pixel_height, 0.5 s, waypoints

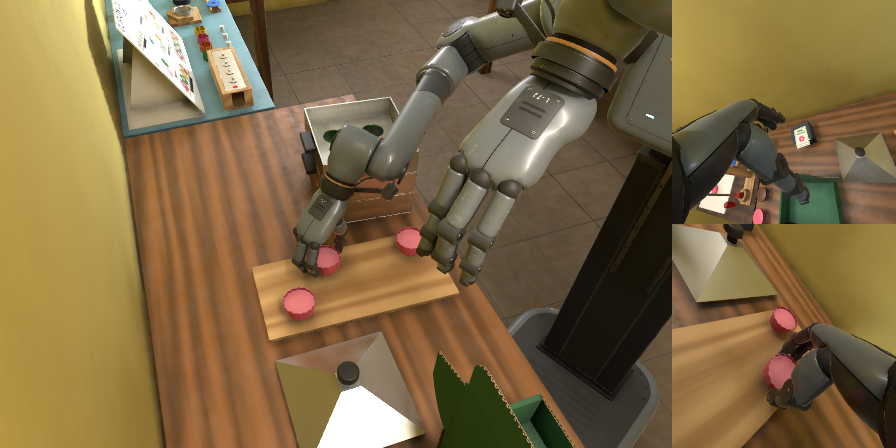R -20 800 677, 6 100 5, -71 8 -70, 50, tips 17 13 123, 27 80 124, 6 79 125, -13 41 65. L 132 369 361, 0 100 0, 71 0 70, 96, tips 17 13 122, 29 -106 123, 6 -107 125, -18 -107 121. Base. Camera 840, 0 72 69, 100 0 0

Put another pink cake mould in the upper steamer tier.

R327220124501499500484t501513499i499492500m500492499r500500495 L476216471500500500500 B500500500
